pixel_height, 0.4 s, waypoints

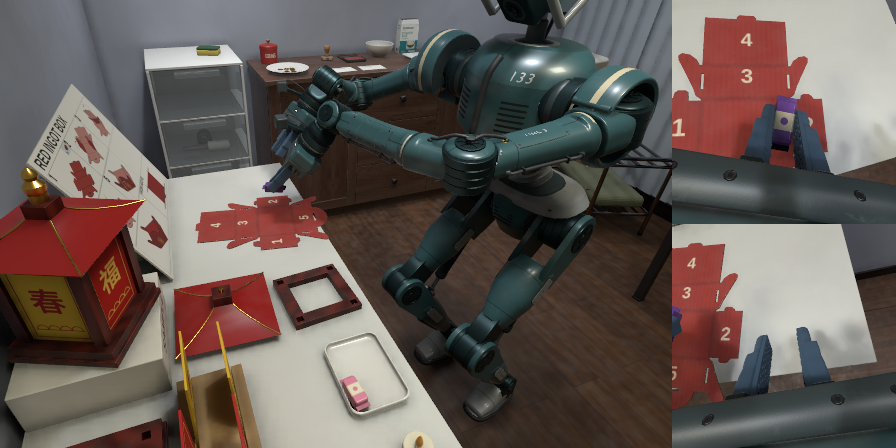R -137 446 1011, -59 77 -27, -40 1 91, 27. L -131 460 856, -65 76 1, 4 1 100, 19. Base. Camera 534, 1 55 83, 100 -2 0

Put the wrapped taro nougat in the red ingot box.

R278149088500500500500 L273189058500500500496 B500500500
